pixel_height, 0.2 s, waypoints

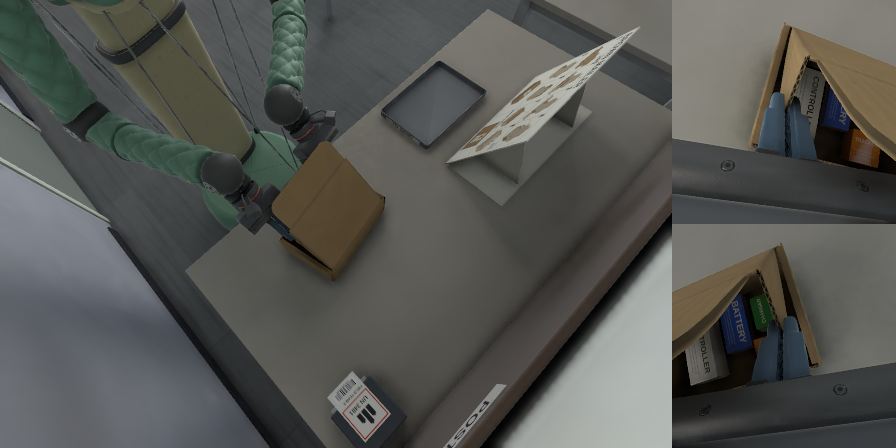R -180 798 297, 55 73 -40, -65 8 -76, 2. L -60 797 465, 55 73 -39, -51 -8 -86, 2. Base. Camera 929, -8 93 37, 100 9 0

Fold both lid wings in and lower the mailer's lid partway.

R289234113491501487498 L338171113491501487498 B500500500
